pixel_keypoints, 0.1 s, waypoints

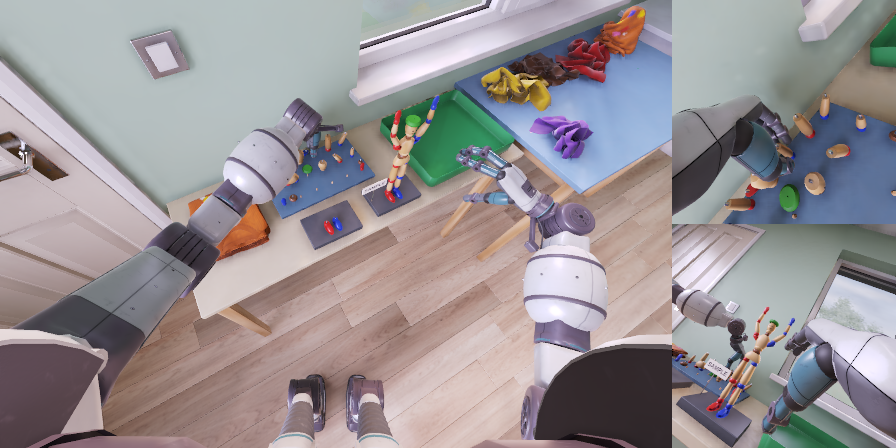R 357 -124 754, -66 -26 71, -38 -70 -60, 119, tips 21 -14 152, 30 130 154, 6 130 154. L -80 -268 973, 0 48 88, 11 87 -48, 23, tips 21 -36 153, 33 -80 155, 9 -80 155. Base. Camera 1506, 0 -47 -88

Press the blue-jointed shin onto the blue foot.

R678441500631460500626399500t500500500i500500500m500500500 L474346505477393504476380504t500500500i500501499m500500500 B500500500
